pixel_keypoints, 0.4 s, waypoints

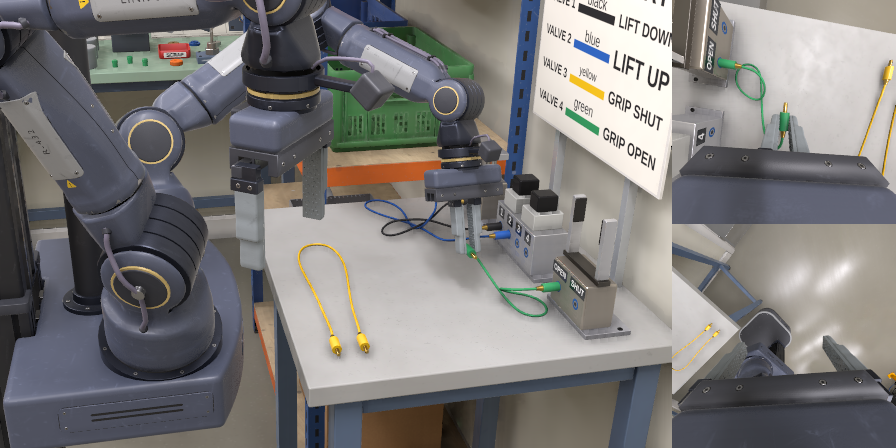R -47 4 800, -1 91 41, -41 37 -83, 110. L 204 33 1345, 9 99 9, -96 11 -27, 13. Base. Camera 663, 1 -91 -41

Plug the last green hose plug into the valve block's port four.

R447318499480469499415549499 L626413503641526511646519516 B501499500
